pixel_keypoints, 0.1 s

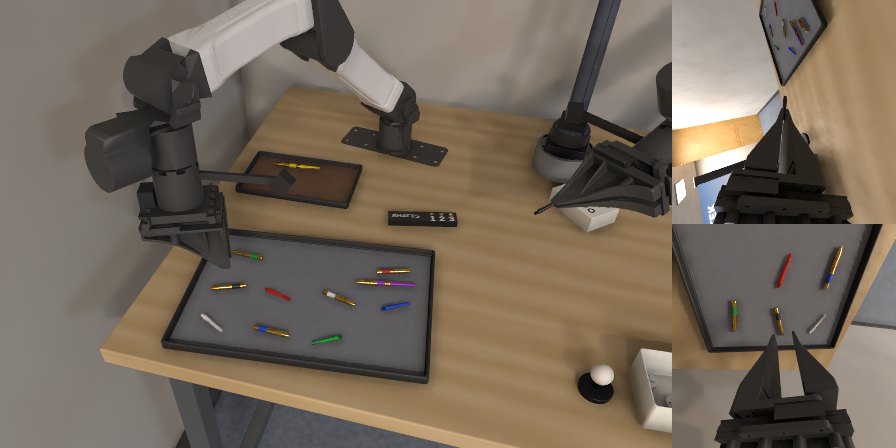R -149 43 775, 2 85 52, 12 52 -85, 22. L 295 -33 753, -77 63 -5, 44 60 67, 3. Camera 1398, 0 -77 -64

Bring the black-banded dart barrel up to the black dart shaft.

R373436518386538517384565519 L790376500724468498720455502
